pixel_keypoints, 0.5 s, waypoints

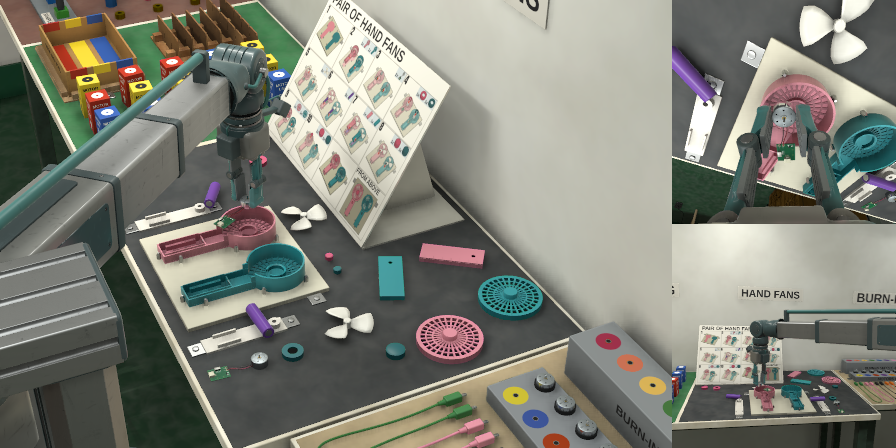R -145 -50 1830, 1 82 58, 81 33 -48, 23. Camera 1084, -1 -82 -58

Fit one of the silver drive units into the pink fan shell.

R407391497407476499415492496
